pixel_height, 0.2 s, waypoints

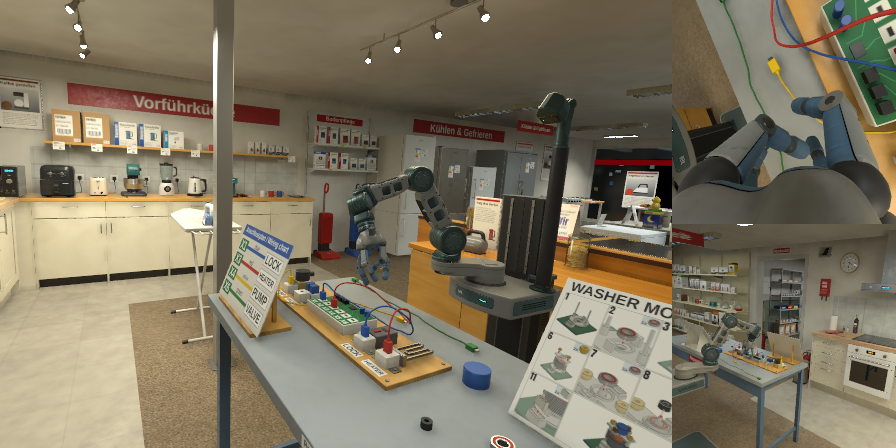R 165 351 1235, 28 87 -41, -67 48 57, 14, tips 0 29 120, 26 0 157, 0 62 158, -26 0 157. Base. Camera 467, 1 15 99, 100 -5 0

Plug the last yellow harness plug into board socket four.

R384281102495516484501t500501500i500500500m500500500r500500500 B500500500
